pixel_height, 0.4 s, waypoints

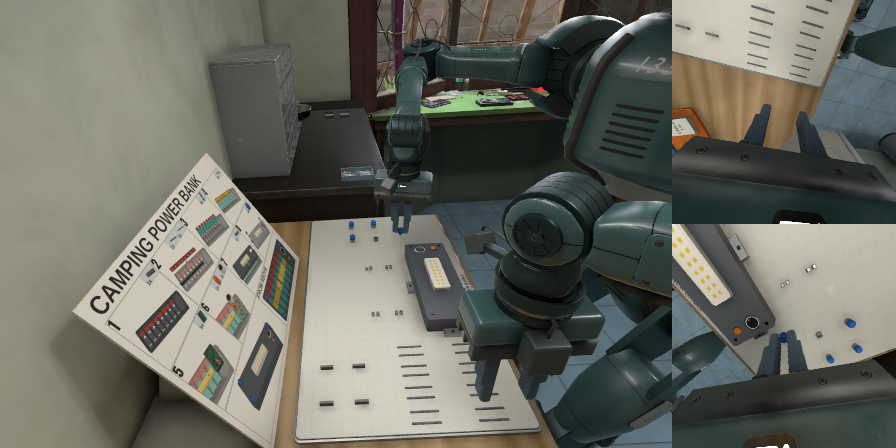R 117 421 673, -1 100 0, -97 -1 25, 11. L 163 362 246, 0 100 1, 100 0 2, 37. Base. Camera 499, -3 52 85, 100 5 0

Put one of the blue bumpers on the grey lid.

R410235064499500499490 L505384137 B500500500
